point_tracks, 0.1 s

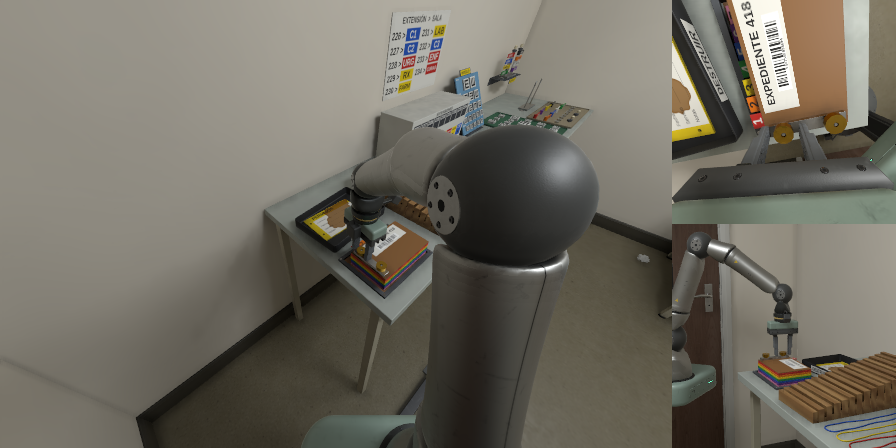R 70 71 685, 0 74 67, 57 55 -61, 41. Base. Head 0 42. Camera 588, 0 -74 -67
0: (364.3, 215.7, 0.604)
1: (353.8, 242.5, 0.703)
2: (368.1, 256.3, 0.666)
base: (0.000, 0.000, 0.000)
head: (-0.001, 0.732)

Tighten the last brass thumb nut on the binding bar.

0: (364.2, 215.7, 0.604)
1: (350.5, 245.3, 0.696)
2: (371.2, 253.3, 0.674)
